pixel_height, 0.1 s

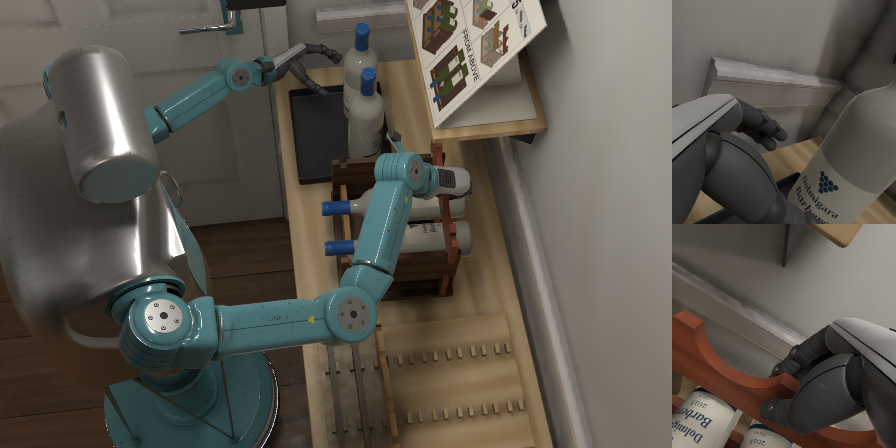R 212 1449 825, 0 98 22, 100 -1 6, 7, tips 16 36 125, 24 57 126, 7 58 125. L -17 1549 1190, 88 41 -25, -28 0 -96, 87, tips 15 4 124, 21 -98 126, 4 -98 125. Base. Camera 1671, 0 89 46, 100 0 0

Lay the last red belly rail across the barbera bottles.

R443195209500500500493t501513496i499493498m499495498 L328074121500500500501t500500500i500499500m500501500 B500500500
